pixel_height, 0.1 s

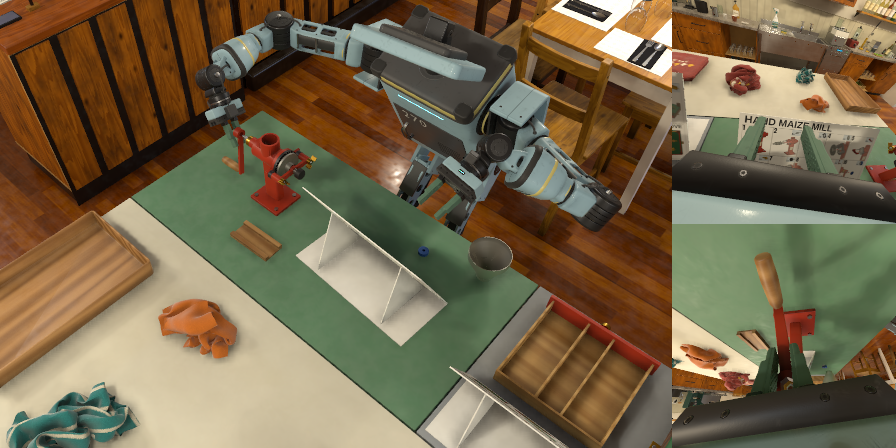R -305 1346 1473, 36 78 -52, 67 16 72, 18. L 226 1135 1014, -74 40 -54, -60 -1 80, 50. Base. Camera 1501, 0 76 65, 100 0 0

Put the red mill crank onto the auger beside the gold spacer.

R237140156500499500483 L430206366 B500500500
